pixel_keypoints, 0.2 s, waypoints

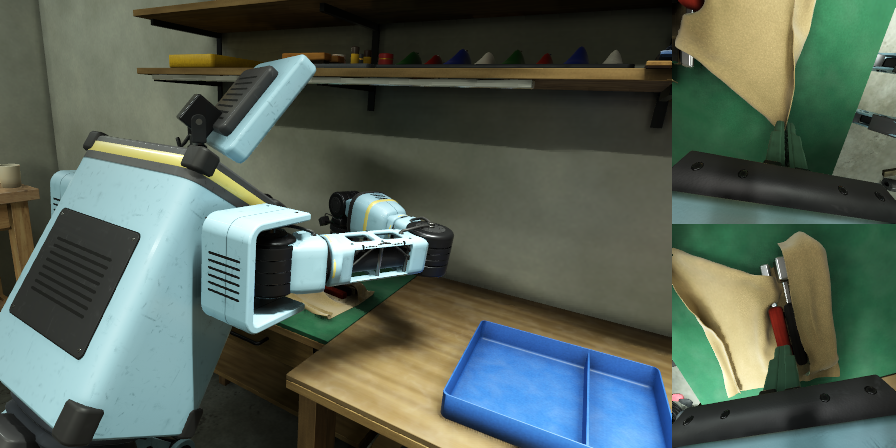R -1 143 1190, -14 93 33, 63 -17 76, 0. L -211 158 1200, -2 97 23, -60 18 -78, 2. Base. Camera 513, 5 -96 -27

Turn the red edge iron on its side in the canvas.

R501520506492580505498577505 L423521500420586497428581503 B500500500
